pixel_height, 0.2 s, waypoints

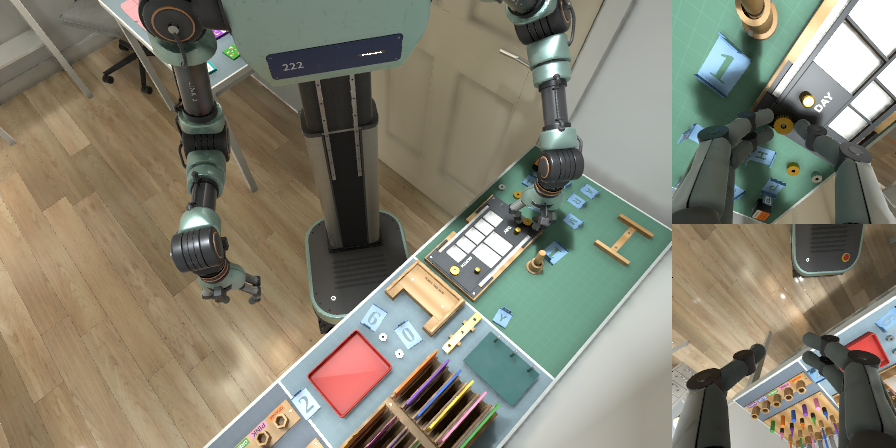R -298 866 323, 0 100 0, 99 0 12, 41, tips 0 -30 145, 12 28 147, -12 28 147. L 407 1019 563, 0 100 0, -97 0 25, 23, tips 0 21 145, 12 -19 146, -12 -19 146. Base. Camera 1069, -8 87 49, 100 10 0

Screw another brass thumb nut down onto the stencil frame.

R237295203500500500501t500500500i500500500m500500500 L527219049500408500501t500500500i500501500m500499500 B500500500
